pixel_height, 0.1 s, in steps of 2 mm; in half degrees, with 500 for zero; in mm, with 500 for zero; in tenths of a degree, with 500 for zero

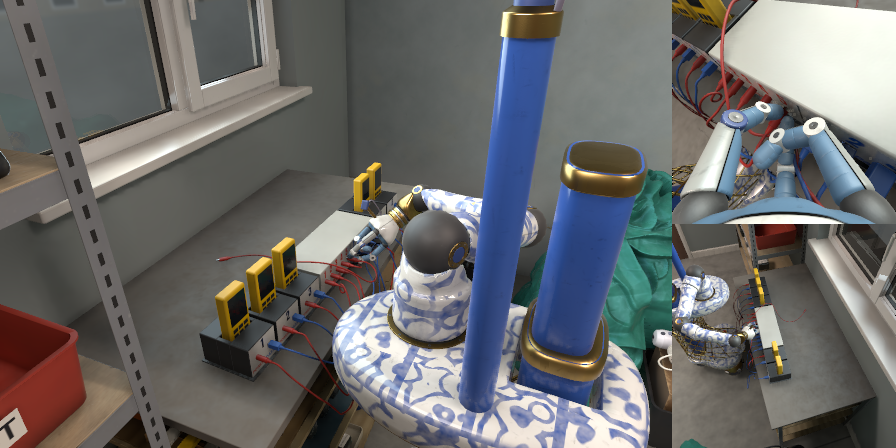R 21 689 1114, -79 53 -30, 14 63 76, 12, tips 0 -10 144, -18 -10 95, -7 8 147. Base. Camera 1501, -2 47 88, 100 4 0

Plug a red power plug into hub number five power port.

R350255405500501500488t500514492i500500500m509485492 B500500500
